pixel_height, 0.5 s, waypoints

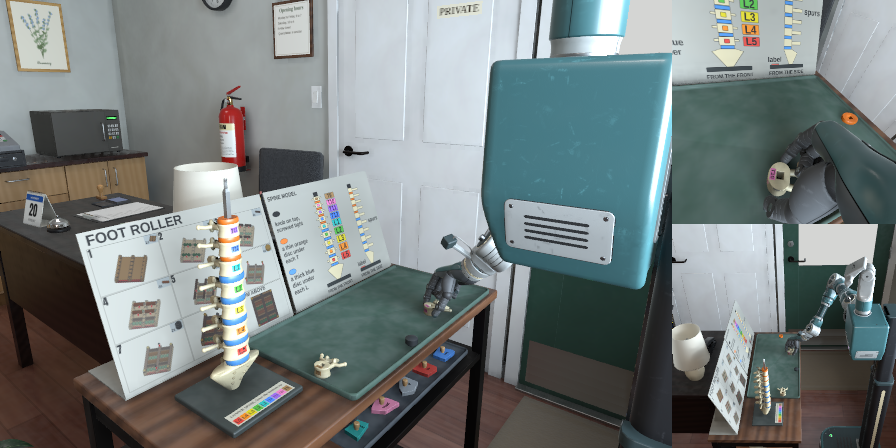R 226 498 1056, -43 90 -8, -17 0 99, 27, tips 15 17 125, 15 75 126, 6 44 74, -10 40 66, -21 40 59. Base. Camera 522, 0 27 96, 100 1 0

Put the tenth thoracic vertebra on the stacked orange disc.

R430305024500500500476t500508500i500490500m500500500r500499500l500500500 B499500501
